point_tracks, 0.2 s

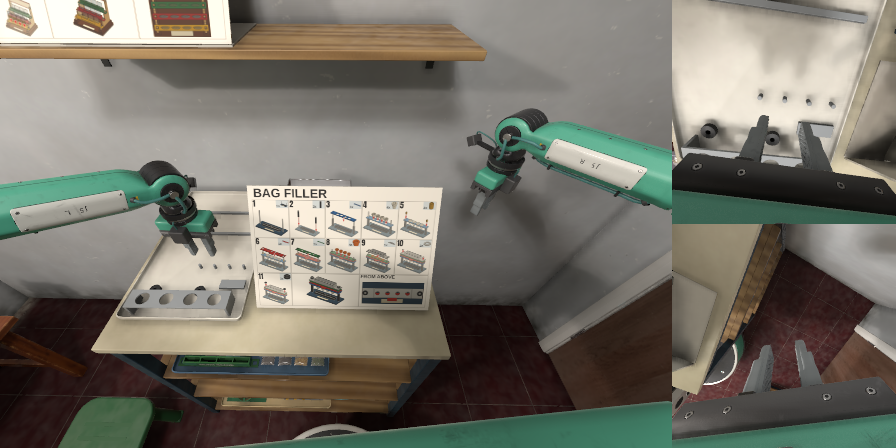R 370 -45 692, 0 69 73, 80 -43 41, 27. L -333 65 673, 0 69 72, 100 5 -5, 37. Base. Camera 626, 0 -69 -72
0: (500.1, 166.3, 0.605)
1: (473.8, 209.4, 0.682)
2: (484.4, 201.9, 0.701)
10: (182.1, 214.9, 0.586)
11: (213.0, 249.7, 0.671)
12: (190.9, 248.5, 0.674)
base: (0.000, 0.000, 0.000)

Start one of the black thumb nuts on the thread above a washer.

0: (500.0, 166.4, 0.605)
1: (473.8, 209.4, 0.682)
2: (484.3, 202.0, 0.701)
10: (172.7, 237.5, 0.570)
11: (205.7, 269.9, 0.656)
12: (182.7, 269.3, 0.657)
